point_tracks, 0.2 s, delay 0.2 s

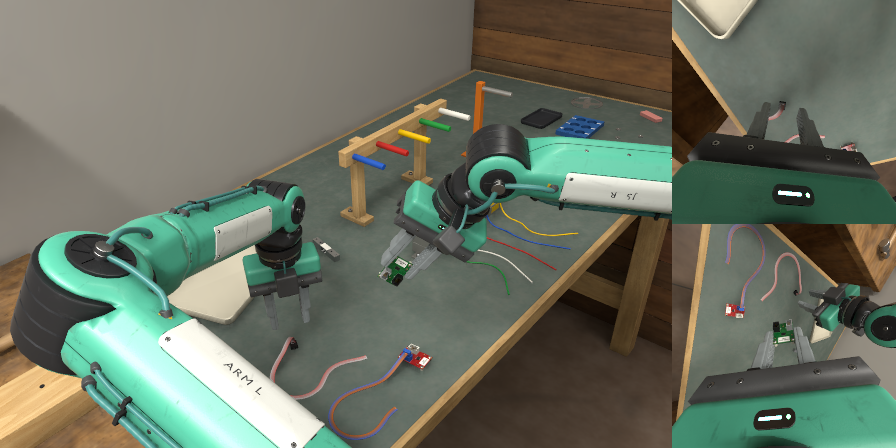R 90 54 839, -47 60 65, -86 -47 -19, 29. L -74 149 969, 7 84 54, 96 -20 18, 40. Camera 698, -7 -84 -54
0: (451.1, 208.9, 0.761)
1: (414.5, 270.0, 0.844)
2: (384.9, 254.1, 0.834)
10: (279.5, 255.4, 0.904)
11: (306.7, 311.7, 0.975)
12: (270.2, 320.1, 0.964)

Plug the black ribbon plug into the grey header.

0: (450.9, 209.7, 0.758)
1: (405.3, 264.3, 0.840)
2: (393.2, 257.9, 0.836)
10: (279.5, 256.8, 0.909)
11: (306.4, 313.0, 0.979)
12: (270.2, 321.8, 0.967)
